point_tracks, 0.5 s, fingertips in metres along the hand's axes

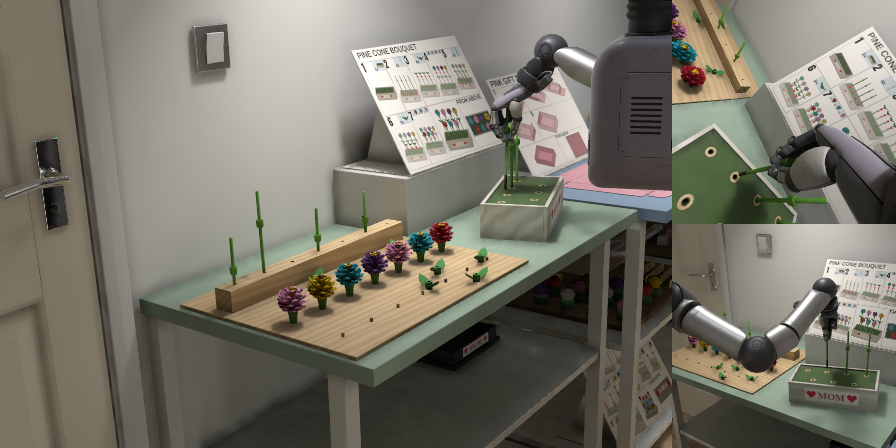R 371 -188 1878, 10 96 26, -93 0 37, 0, tips 13 34 104, 19 45 105, 5 46 105, -8 35 50. Base. Camera 1311, -5 -96 -27
0: (503.8, 80.3, 1.847)
1: (511.1, 135.9, 1.874)
2: (501.8, 136.2, 1.882)
3 thumb: (0.013, 0.034, 0.104)
4 index: (0.019, 0.045, 0.105)
5 middle: (0.005, 0.046, 0.105)
6 ring: (-0.008, 0.035, 0.050)
base: (0.000, 0.000, 0.000)

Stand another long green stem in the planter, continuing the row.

0: (502.0, 89.2, 1.854)
1: (510.9, 144.2, 1.880)
2: (501.6, 144.8, 1.887)
3 thumb: (0.013, 0.036, 0.103)
4 index: (0.019, 0.044, 0.104)
5 middle: (0.005, 0.044, 0.103)
